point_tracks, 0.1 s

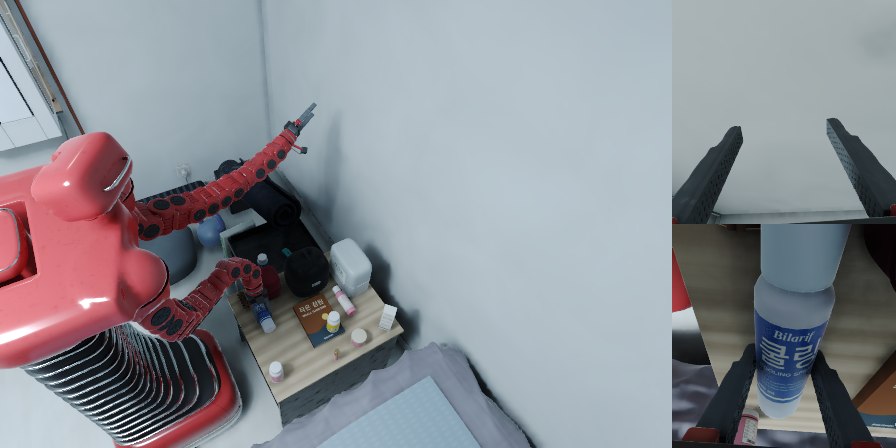R -302 390 1739, 17 86 48, 85 -37 37, 47. L -98 -461 1694, 61 -76 23, -16 18 97, 80. Camera 2070, 6 -64 -76
0: (255.5, 293.7, 1.682)
1: (255.5, 319.7, 1.727)
2: (270.1, 312.5, 1.751)
10: (292.6, 130.8, 1.665)
11: (309.9, 115.1, 1.742)
12: (312.3, 104.4, 1.645)

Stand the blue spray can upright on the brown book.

0: (253.6, 285.3, 1.630)
1: (255.4, 311.4, 1.680)
2: (268.4, 305.2, 1.698)
10: (292.6, 130.8, 1.665)
11: (309.9, 115.2, 1.742)
12: (312.3, 104.4, 1.645)
